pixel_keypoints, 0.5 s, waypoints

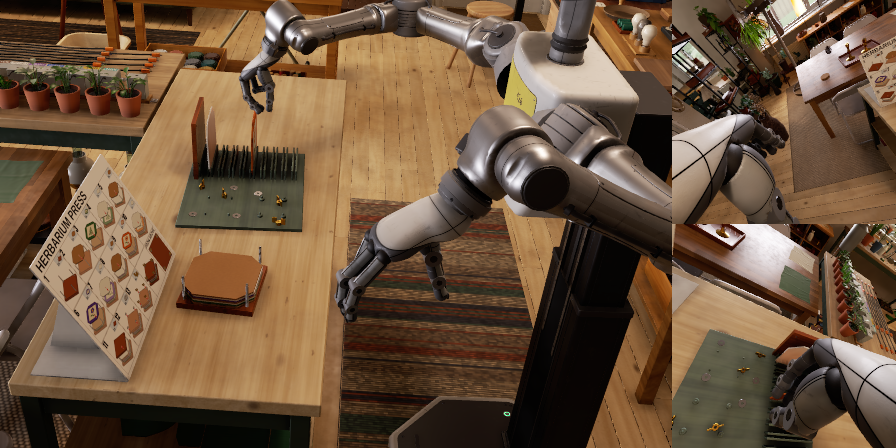R -183 -297 1952, 21 87 45, -91 1 40, 10, tips 16 37 135, 25 63 135, 7 64 135, -11 43 72. L 71 86 950, -5 83 56, 96 -10 25, 104, tips 9 10 133, 25 -112 135, 6 -113 135, -11 -113 131. Base. Camera 1107, 6 -83 -55

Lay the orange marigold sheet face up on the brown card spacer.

R426244553424308560416307553t500500500m500501500r500500499 L566480501 B500500500
